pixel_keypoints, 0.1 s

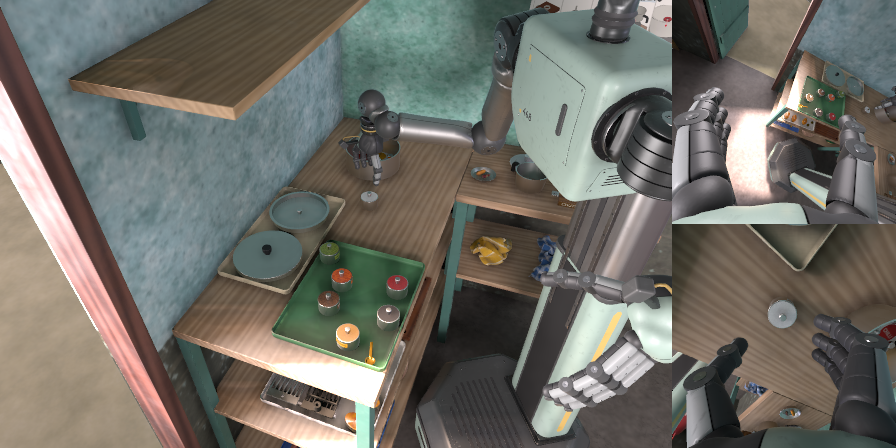R 103 -165 1550, 2 72 69, -34 -64 68, 76, tips 0 -53 145, 23 42 147, 0 41 146, -23 42 147. L 268 132 600, -69 32 65, 13 -83 55, 126, tips 0 76 145, 23 -74 147, 0 -74 147, -23 -74 147. Base. Camera 1026, -4 -76 -65

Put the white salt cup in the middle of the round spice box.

R533374503537433507528411499t500510500i500488500m500488500r500488500 L833632500 B500500500
